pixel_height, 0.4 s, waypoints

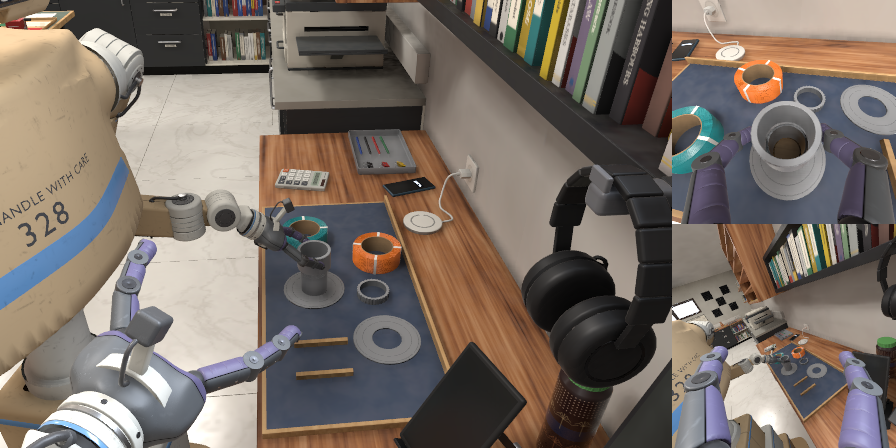R -100 321 377, 30 7 95, 87 39 -30, 126, tips 0 -74 146, 0 74 147. L -41 733 1009, 75 61 25, 31 0 -95, 67, tips 0 45 146, 0 -39 146. Base. Camera 850, 1 54 84, 100 -1 0

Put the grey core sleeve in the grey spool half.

R214295529500500500500 L312259098500500500486t500473495i500538488
